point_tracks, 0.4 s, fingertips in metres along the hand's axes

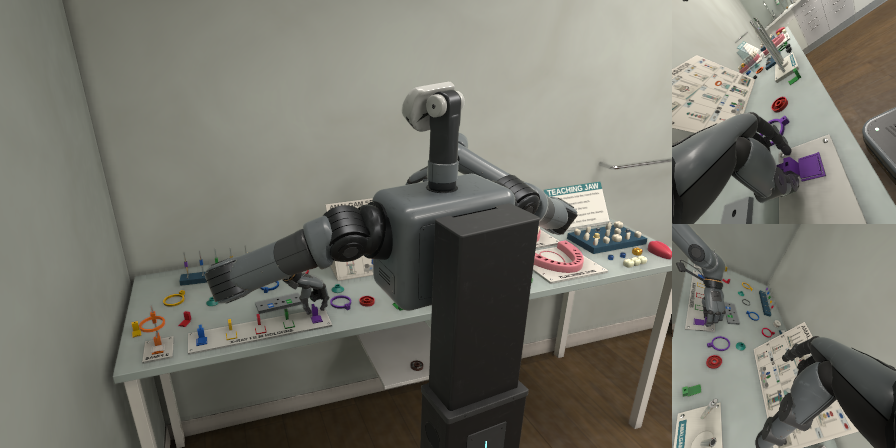R 272 -68 1601, 4 92 39, -88 -15 46, 71, tips 17 -13 122, 29 105 124, 6 44 79, -13 40 75. L -67 270 1578, 6 92 39, -84 25 -47, 16, tips 17 -23 124, 25 -68 124, 6 -43 75, -13 -40 67. Base. Camera 1754, -4 -92 -40
0: (419.2, 166.7, 1.554)
1: (431.7, 204.0, 1.580)
2: (405.2, 200.3, 1.622)
3 thumb: (0.017, -0.013, 0.122)
4 index: (0.029, 0.105, 0.124)
5 middle: (0.006, 0.044, 0.079)
6 ring: (-0.013, 0.040, 0.075)
10: (311.2, 273.9, 1.532)
11: (309.3, 308.5, 1.570)
12: (318.9, 304.8, 1.587)
13 thumb: (0.017, -0.023, 0.124)
14 index: (0.025, -0.068, 0.124)
15 middle: (0.006, -0.043, 0.075)
16 ring: (-0.013, -0.040, 0.067)
base: (0.000, 0.000, 0.000)

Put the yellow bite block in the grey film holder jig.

0: (419.1, 166.7, 1.554)
1: (430.1, 203.8, 1.583)
2: (406.6, 200.5, 1.619)
3 thumb: (0.017, -0.005, 0.124)
4 index: (0.028, 0.092, 0.126)
5 middle: (0.006, 0.044, 0.076)
6 ring: (-0.013, 0.040, 0.067)
10: (310.3, 271.1, 1.527)
11: (308.4, 306.0, 1.565)
12: (318.1, 302.2, 1.582)
14 index: (0.026, -0.068, 0.124)
15 middle: (0.006, -0.043, 0.074)
16 ring: (-0.013, -0.040, 0.066)
